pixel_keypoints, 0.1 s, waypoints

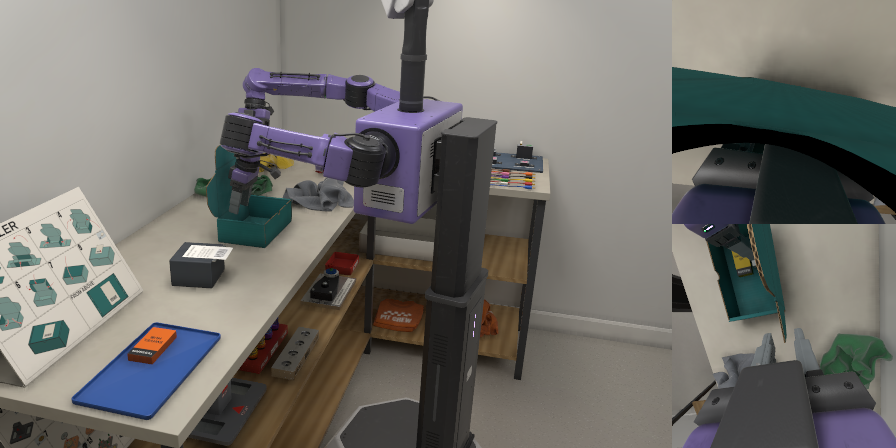R -276 -250 2101, -9 99 4, -96 -10 26, 30. L -293 -57 1948, -25 87 42, 27 -35 90, 63. Base. Camera 768, 1 -93 -37

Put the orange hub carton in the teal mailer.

R418329500 L400428449397475453391494446 B500500500
